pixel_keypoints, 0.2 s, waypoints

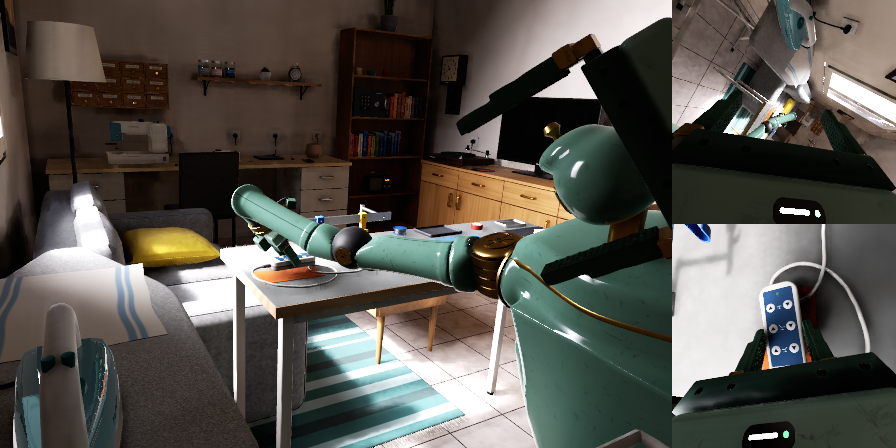R -122 89 1295, 42 69 60, 62 27 -74, 50. L 128 -20 344, -68 38 62, -50 -87 -1, 110. Camera 464, 5 -97 -25

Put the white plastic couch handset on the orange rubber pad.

R429504500445544499458554507 L870318499
